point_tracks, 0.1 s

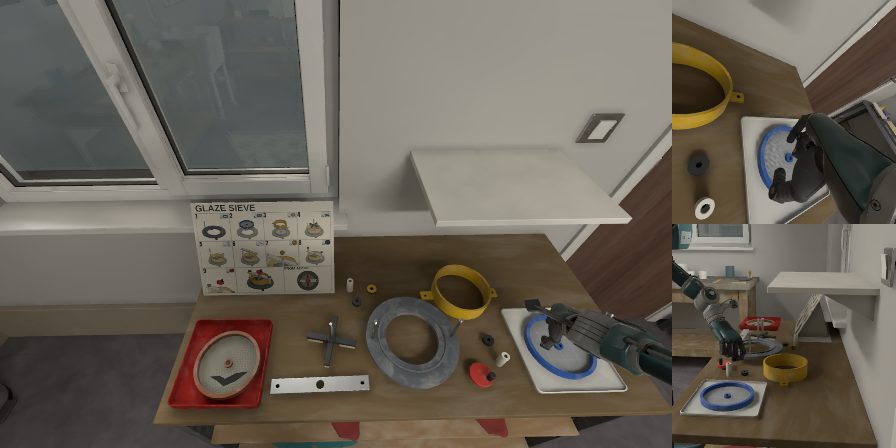R 534 276 735, 1 71 71, 59 -57 57, 26, tips 16 19 106, 16 76 107, 7 43 75, -10 40 66, -21 39 60. Base. Camera 820, 0 -71 -71
0: (570.8, 307.6, 0.650)
1: (542.5, 338.4, 0.722)
2: (545.7, 324.3, 0.748)
3: (0.016, 0.019, 0.106)
4: (0.016, 0.076, 0.107)
5: (0.007, 0.043, 0.075)
6: (-0.010, 0.040, 0.066)
7: (-0.021, 0.039, 0.060)
base: (0.000, 0.000, 0.000)

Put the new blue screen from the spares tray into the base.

0: (589.5, 312.0, 0.674)
1: (559.3, 340.8, 0.747)
2: (564.3, 328.2, 0.770)
